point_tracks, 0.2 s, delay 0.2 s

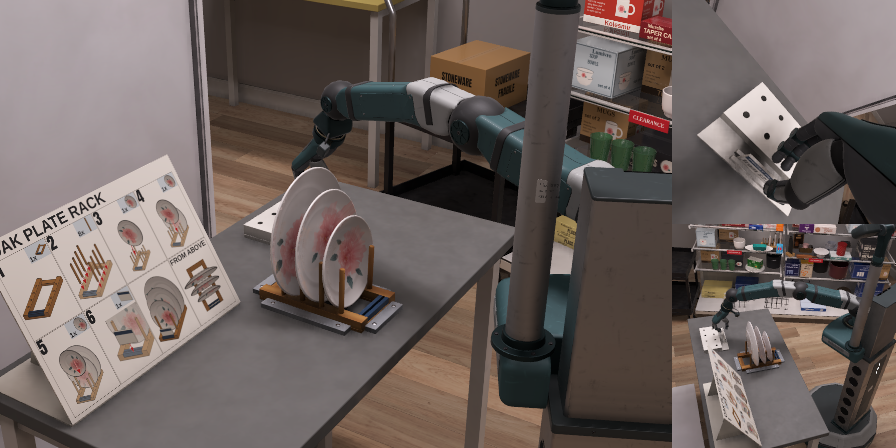R -33 -54 2003, 28 86 42, -81 -3 59, 21, tips 15 29 124, 24 65 125, 7 65 125. Base. Camera 939, 0 -89 -45
0: (302.1, 144.6, 1.952)
1: (327.1, 197.0, 1.990)
2: (311.1, 196.7, 2.015)
3: (0.015, 0.029, 0.124)
4: (0.024, 0.065, 0.125)
5: (0.007, 0.065, 0.125)
base: (0.000, 0.000, 0.000)

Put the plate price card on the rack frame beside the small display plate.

0: (302.1, 150.1, 1.957)
1: (326.9, 202.1, 1.996)
2: (311.0, 201.7, 2.020)
3: (0.015, 0.029, 0.125)
4: (0.024, 0.065, 0.126)
